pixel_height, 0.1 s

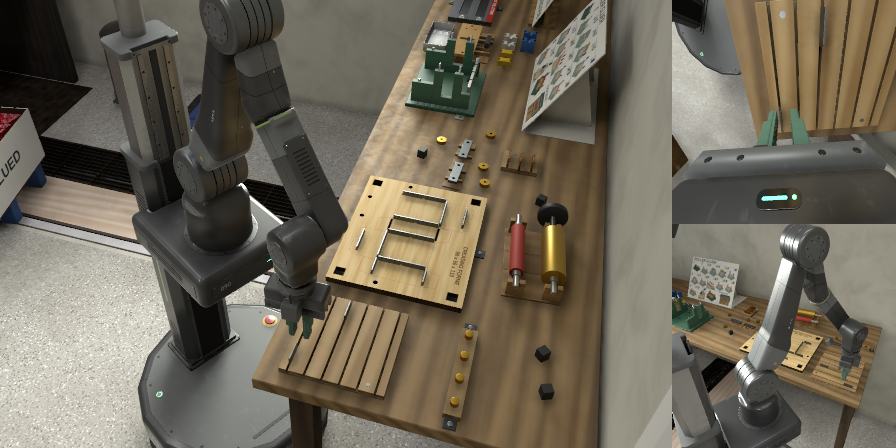R -65 987 779, 1 100 1, 95 -1 -30, 18. Base. Camera 1039, 0 68 73, 100 0 0

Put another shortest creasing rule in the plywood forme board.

R292338047499500501500 B500500500
